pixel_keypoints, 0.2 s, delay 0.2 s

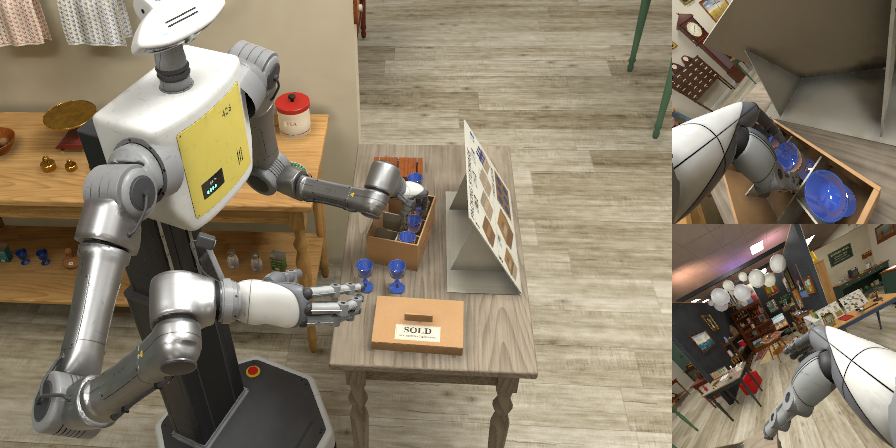R -17 90 1149, 61 -16 77, 78 26 -56, 104, tips 9 -10 133, 25 112 135, 7 113 135, -11 113 131. L 216 -12 2028, 6 75 66, -69 51 -52, 32, tips 13 -18 134, 16 -84 136, 6 -48 77, -11 -44 69. Base. Camera 2238, -6 -75 -66

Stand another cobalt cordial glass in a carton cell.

R436612500459567500519603500 L577429487569488487583472489t499505500i500495500m500501503r500501502 B500500500
